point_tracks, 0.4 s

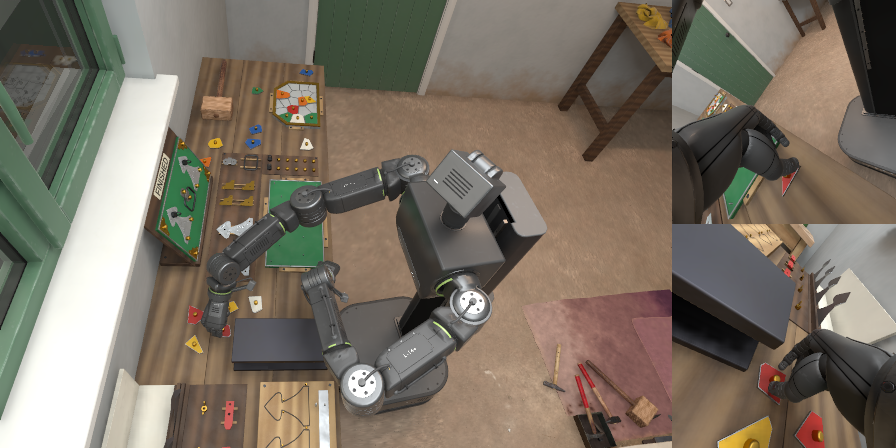R -323 298 1253, -11 57 81, -18 79 -58, 10, tips 13 23 105, 13 56 106, 5 37 62, -8 34 55, -18 33 50. L -19 177 1316, -11 56 82, -36 74 -56, 10, tips 12 -23 104, 13 -55 105, 5 -37 62, -8 -34 56, -18 -32 50. Base. Camera 1251, 11 -57 -81
0: (216.8, 310.6, 1.156)
1: (223.0, 322.9, 1.262)
2: (219.4, 332.8, 1.245)
3: (0.013, 0.023, 0.105)
4: (0.013, 0.056, 0.106)
5: (0.005, 0.037, 0.062)
6: (-0.008, 0.034, 0.055)
7: (-0.018, 0.033, 0.050)
10: (332.9, 262.5, 1.218)
11: (326.7, 286.3, 1.308)
12: (330.4, 278.1, 1.325)
13: (0.012, -0.023, 0.104)
14: (0.013, -0.055, 0.105)
15: (0.005, -0.037, 0.062)
16: (-0.008, -0.034, 0.056)
17: (-0.018, -0.032, 0.050)
base: (0.000, 0.000, 0.000)

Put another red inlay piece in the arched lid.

0: (217.0, 310.4, 1.159)
1: (222.9, 322.7, 1.265)
2: (219.4, 332.5, 1.248)
3: (0.013, 0.023, 0.104)
4: (0.013, 0.055, 0.106)
5: (0.005, 0.036, 0.062)
6: (-0.008, 0.034, 0.056)
7: (-0.018, 0.033, 0.049)
10: (332.9, 262.5, 1.218)
11: (326.7, 286.4, 1.308)
12: (330.4, 278.2, 1.325)
14: (0.012, -0.055, 0.105)
16: (-0.008, -0.034, 0.055)
17: (-0.017, -0.032, 0.050)
